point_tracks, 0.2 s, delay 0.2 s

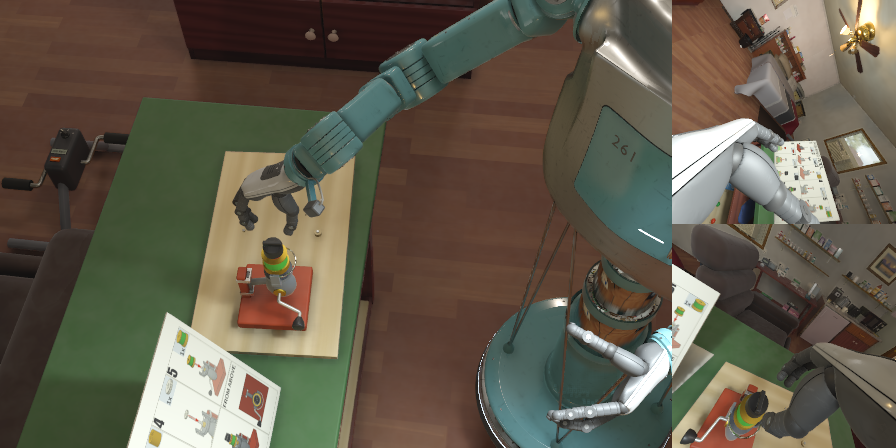R -107 1 1341, 2 66 75, -95 -23 22, 47, tips 14 16 124, 24 78 125, 7 78 125. L 312 201 1124, -97 -23 1, 22 -96 17, 96, tips 15 12 123, 21 -106 124, 4 -106 125. Camera 2159, -6 -54 -84
0: (262.5, 170.8, 1.251)
1: (288.1, 228.2, 1.334)
2: (249.1, 218.8, 1.348)
3: (0.014, 0.016, 0.124)
4: (0.024, 0.078, 0.125)
5: (0.007, 0.078, 0.125)
10: (653.5, 392.6, 1.122)
11: (573.9, 330.1, 1.133)
12: (558.7, 415.3, 1.114)
13: (0.015, 0.012, 0.123)
14: (0.021, -0.106, 0.124)
15: (0.004, -0.106, 0.125)

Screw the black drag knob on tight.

0: (270.1, 130.1, 1.297)
1: (288.2, 199.1, 1.358)
2: (250.0, 190.3, 1.373)
3: (0.015, 0.016, 0.124)
10: (653.4, 391.9, 1.122)
11: (573.8, 329.6, 1.134)
12: (558.7, 414.8, 1.114)
